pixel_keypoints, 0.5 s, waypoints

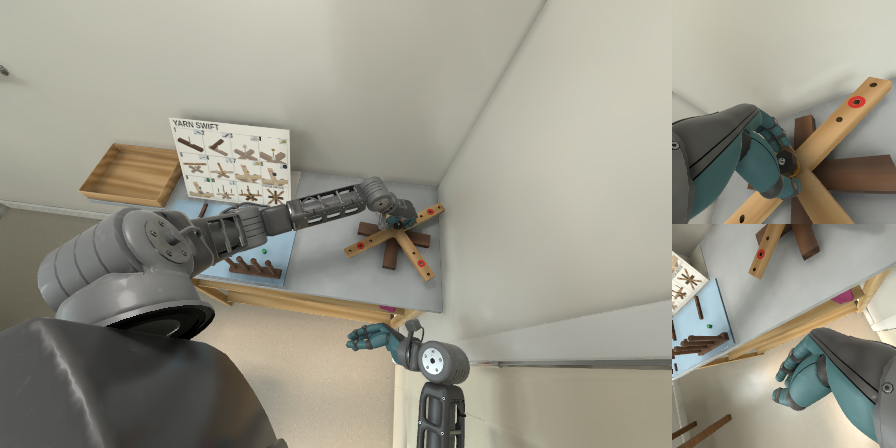R 41 289 646, -94 26 24, 22 -11 97, 10, tips 15 34 125, 21 59 125, 4 59 125, -12 60 122. L 211 5 884, 0 47 88, -98 19 -10, 47, tips 15 -16 124, 24 -78 125, 6 -78 125, -10 -40 66. Base. Head 61 62. Camera 878, 0 -47 -88

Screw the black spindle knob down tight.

R564661500t500500499i500500500m500500500r500500500 L570472498559511488564491508t500500500i500500500m500500500r500500500 B500500500 E500500
